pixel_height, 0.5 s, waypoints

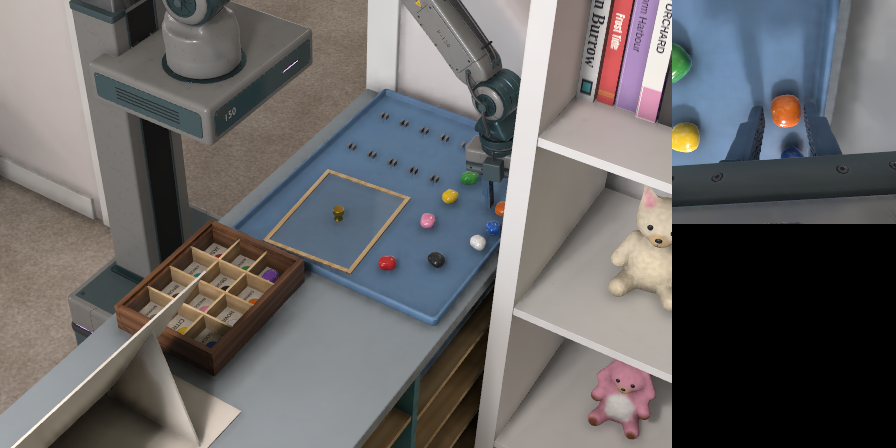R 292 1265 1524, 11 99 -5, 88 -12 -45, 37. Base. Camera 1291, 0 65 76, 100 0 0

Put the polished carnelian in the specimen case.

R503204022506501512497 B500500500
